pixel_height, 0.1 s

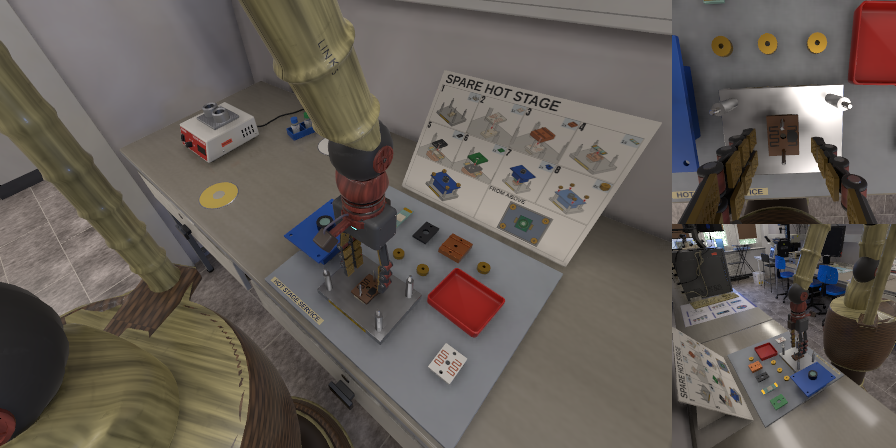R 5 520 355, 0 100 0, 71 0 -70, 61. Base. Camera 615, -8 73 68, 99 10 0

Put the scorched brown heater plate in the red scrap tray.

R367280067 B500500500
